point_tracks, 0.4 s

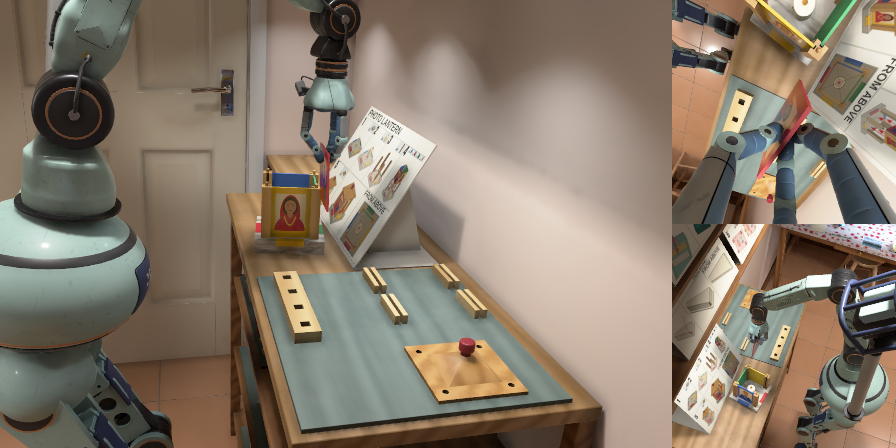R -20 -131 1174, -7 94 34, 98 0 19, 0, tips 0 -9 147, 5 5 146, -6 5 146. Base. Camera 533, 6 -93 -35
0: (329.0, 91.6, 1.132)
1: (319.7, 154.5, 1.172)
2: (330.0, 154.8, 1.176)
3: (0.000, -0.009, 0.147)
4: (0.005, 0.005, 0.146)
5: (-0.006, 0.005, 0.146)
base: (0.000, 0.000, 0.000)

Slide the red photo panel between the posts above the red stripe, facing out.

0: (299.2, 68.9, 1.182)
1: (288.1, 129.6, 1.222)
2: (302.4, 130.5, 1.226)
3: (0.000, 0.009, 0.137)
4: (-0.013, -0.007, 0.132)
5: (0.012, -0.007, 0.133)
